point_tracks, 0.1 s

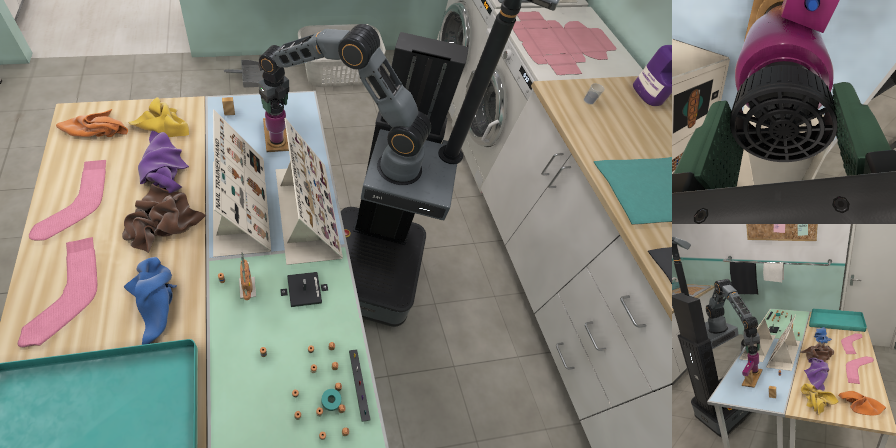R -222 -439 1658, -7 55 83, 77 -50 40, 63. Base. Camera 1347, 7 -56 -83
0: (272.6, 75.6, 1.559)
1: (264.6, 107.2, 1.642)
2: (283.2, 98.2, 1.675)
base: (0.000, 0.000, 0.000)

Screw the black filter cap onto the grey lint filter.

0: (272.8, 77.7, 1.566)
1: (265.7, 108.6, 1.651)
2: (282.3, 100.6, 1.681)
